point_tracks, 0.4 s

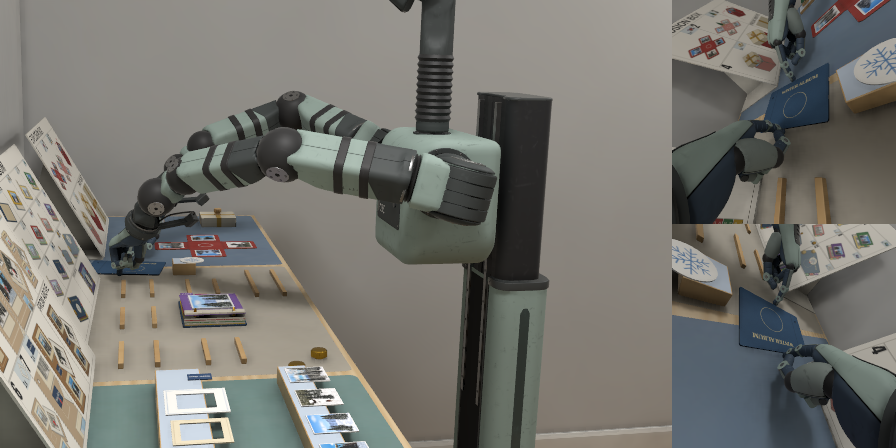R -409 65 1981, -4 98 19, -68 11 -73, 0, tips 27 66 79, 24 91 102, 4 34 54, -8 31 49. L -399 106 1780, -4 98 20, 75 16 -64, 0, tips 28 -66 79, 23 -91 102, 4 -34 54, -9 -32 49. Base. Camera 469, 3 -98 -19
0: (146.0, 198.5, 1.958)
1: (149.7, 252.6, 1.989)
2: (142.0, 253.8, 1.974)
3: (0.027, 0.066, 0.079)
4: (0.024, 0.091, 0.102)
5: (0.004, 0.034, 0.054)
6: (-0.008, 0.031, 0.049)
10: (129.6, 216.9, 1.756)
11: (132.8, 278.5, 1.774)
12: (126.6, 276.4, 1.786)
13: (0.028, -0.066, 0.079)
14: (0.023, -0.091, 0.102)
15: (0.004, -0.034, 0.054)
16: (-0.009, -0.032, 0.049)
base: (0.000, 0.000, 0.000)

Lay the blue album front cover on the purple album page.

0: (145.5, 195.4, 1.955)
1: (149.4, 249.6, 1.986)
2: (141.8, 250.9, 1.971)
3: (0.028, 0.065, 0.080)
4: (0.028, 0.098, 0.100)
10: (129.8, 213.1, 1.756)
11: (133.1, 274.8, 1.774)
12: (126.9, 272.8, 1.787)
13: (0.028, -0.066, 0.080)
14: (0.028, -0.098, 0.099)
16: (-0.009, -0.032, 0.050)
